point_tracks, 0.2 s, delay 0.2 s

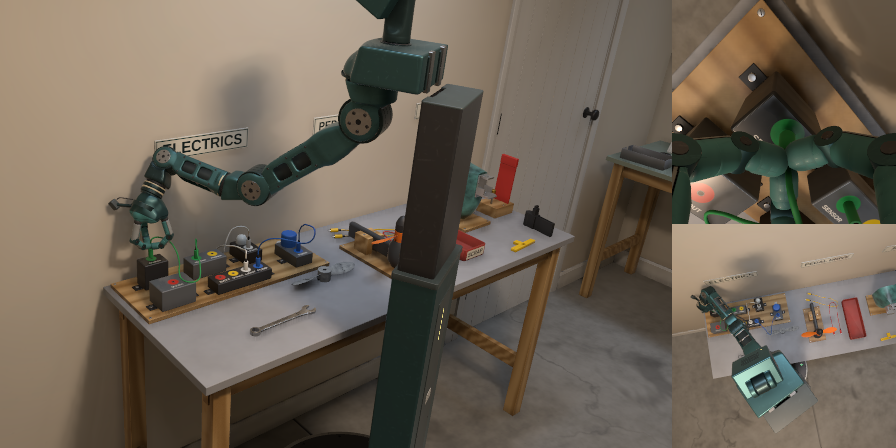R -501 66 1842, -10 91 41, 50 -31 81, 2, tips 0 -6 135, 9 5 138, -10 6 138. Base. Camera 1773, 9 -91 -41
0: (148.0, 206.6, 1.792)
1: (145.6, 248.9, 1.833)
2: (151.5, 246.1, 1.850)
3: (0.000, -0.006, 0.135)
4: (0.009, 0.005, 0.138)
5: (-0.010, 0.006, 0.138)
base: (0.000, 0.000, 0.000)

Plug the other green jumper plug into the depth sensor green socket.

0: (147.9, 211.2, 1.797)
1: (145.8, 253.2, 1.838)
2: (151.2, 250.7, 1.854)
3: (0.000, 0.001, 0.129)
4: (-0.007, -0.004, 0.124)
5: (0.006, -0.004, 0.125)
